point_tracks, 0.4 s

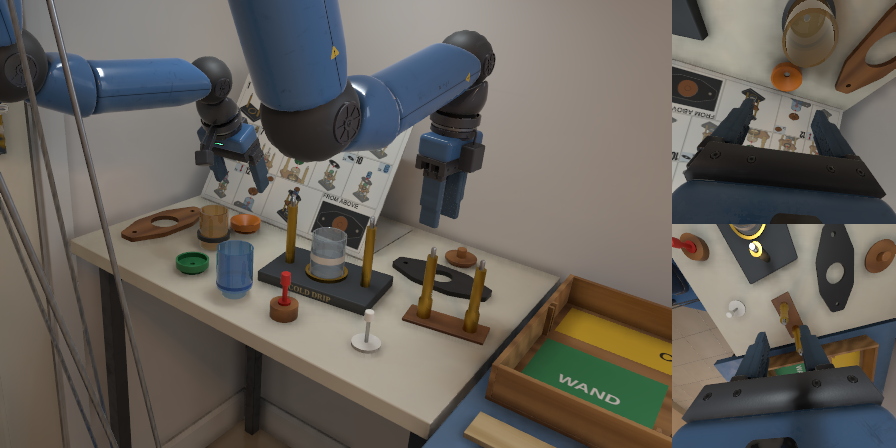R 153 -16 951, -8 91 40, 66 -25 71, 44. L -178 -86 1213, 13 66 74, -89 -25 37, 82. Base. Camera 540, 8 -91 -40
0: (451.6, 133.2, 0.903)
1: (426.8, 217.5, 0.929)
2: (450.4, 206.9, 0.974)
10: (224.1, 128.0, 1.124)
11: (217.8, 171.1, 1.232)
12: (263.4, 183.2, 1.194)
base: (0.000, 0.000, 0.000)

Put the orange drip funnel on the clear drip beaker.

0: (451.9, 133.5, 0.903)
1: (427.1, 217.7, 0.929)
2: (450.6, 207.2, 0.975)
10: (225.1, 147.6, 1.143)
11: (217.9, 189.7, 1.249)
12: (262.9, 202.2, 1.211)
